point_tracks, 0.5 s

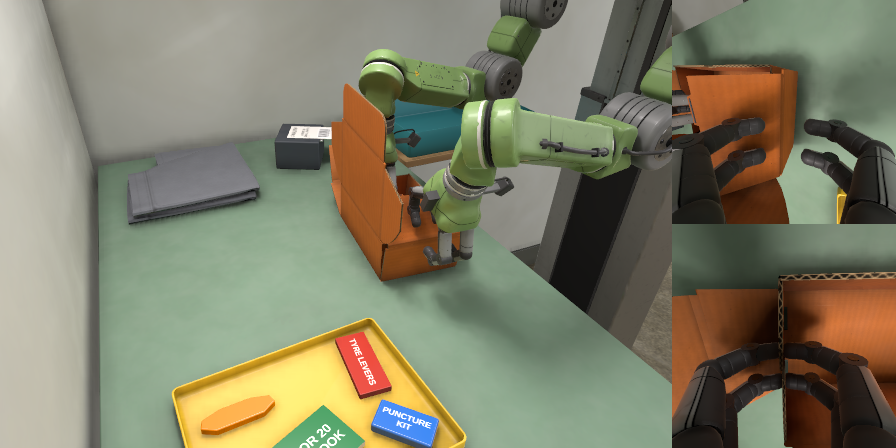R 77 -56 1019, -3 85 53, 31 51 -80, 0, tips 19 -9 130, 18 6 130, -18 7 130, -18 -8 130. L 155 23 793, -13 52 85, 27 84 -47, 38, tips 18 27 131, 18 -27 131, -18 -27 131, -18 27 131. Base. Camera 540, 0 -84 -54
0: (376.2, 142.8, 0.956)
1: (370.0, 194.0, 1.027)
2: (373.5, 198.5, 1.011)
3: (0.019, -0.009, 0.130)
4: (0.018, 0.006, 0.130)
5: (-0.018, 0.007, 0.130)
6: (-0.018, -0.008, 0.130)
10: (454.6, 195.3, 0.692)
11: (436.2, 252.1, 0.780)
12: (423.5, 222.1, 0.807)
13: (0.018, 0.027, 0.131)
14: (0.018, -0.027, 0.131)
15: (-0.018, -0.027, 0.131)
16: (-0.018, 0.027, 0.131)
base: (0.000, 0.000, 0.000)

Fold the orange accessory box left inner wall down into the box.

0: (376.3, 143.5, 0.957)
1: (370.2, 194.6, 1.028)
2: (373.7, 199.1, 1.012)
3: (0.019, -0.003, 0.127)
4: (0.018, -0.005, 0.124)
5: (-0.018, -0.005, 0.122)
6: (-0.018, 0.004, 0.122)
10: (446.5, 189.4, 0.713)
11: (430.3, 246.8, 0.799)
12: (417.5, 217.1, 0.828)
13: (0.018, 0.027, 0.130)
14: (0.018, -0.028, 0.131)
15: (-0.018, -0.030, 0.130)
16: (-0.018, 0.028, 0.130)
